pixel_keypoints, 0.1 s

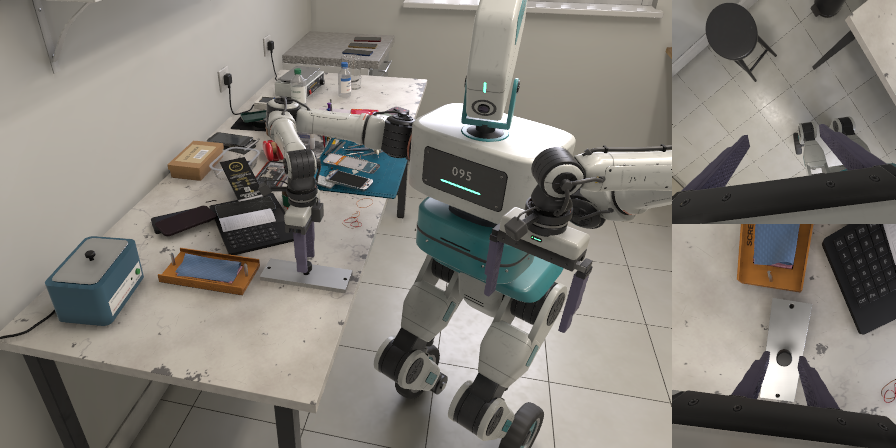R -73 86 1339, 1 84 55, 24 -53 81, 52. L 331 140 961, 1 84 54, -73 -36 57, 128. Base. Camera 854, -1 -84 -54

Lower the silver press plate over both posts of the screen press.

R468501509466576509473550508 L701535500 B500500500
